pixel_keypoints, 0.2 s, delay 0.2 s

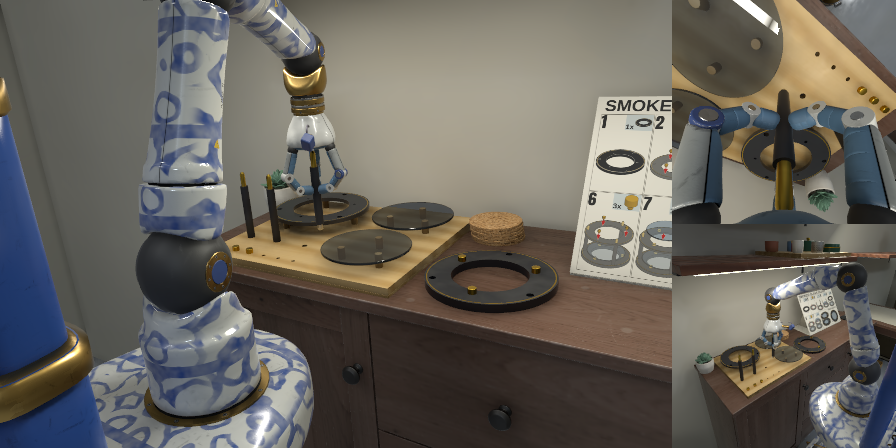R -36 -56 1095, 8 94 33, -86 -10 50, 11, tips 0 -13 131, 12 7 131, -11 7 130. Base. Camera 431, -9 -94 -33

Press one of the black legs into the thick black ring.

R518359441533462440514459444t500523479i471483464m529484465 B500500500
